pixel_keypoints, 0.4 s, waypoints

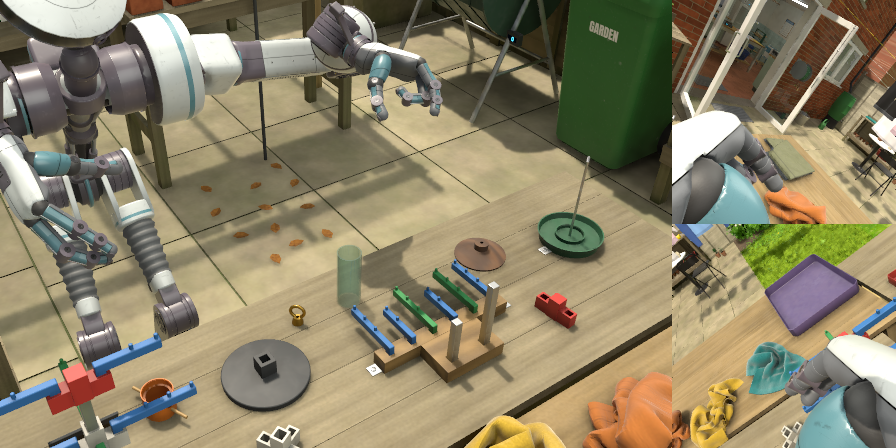R -329 -23 1059, 82 24 52, 7 86 -51, 119, tips 21 -14 152, 30 130 154, 6 130 155. L 135 -212 1364, 11 88 -46, -99 9 -7, 51, tips 22 -9 153, 22 -105 154, 8 -54 93. Camera 1079, 0 -79 -61

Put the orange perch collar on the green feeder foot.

R185441500276416500268537500 L546343462518427477554431461t500498500i500501501m501500500
